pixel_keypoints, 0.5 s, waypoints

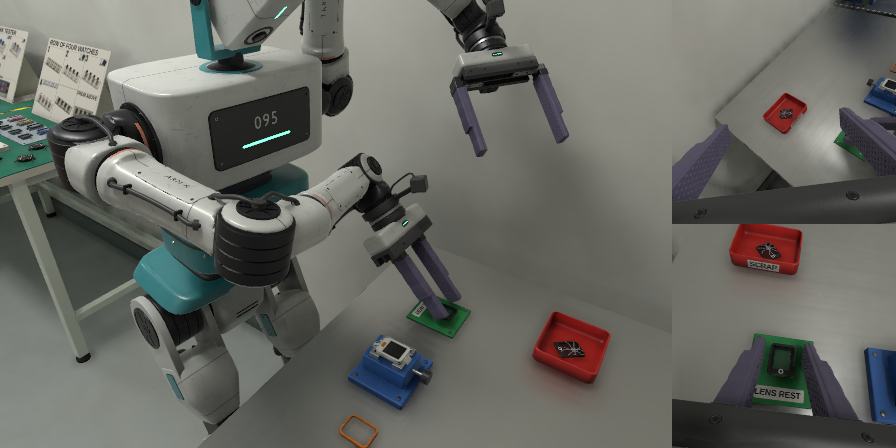R 184 133 793, 56 83 2, -59 42 -70, 44. L 299 -135 761, 20 93 -31, -98 18 -11, 128. Base. Camera 556, 1 -85 -52

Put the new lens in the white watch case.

R568529500610612481605620520 L660282500 B500500500
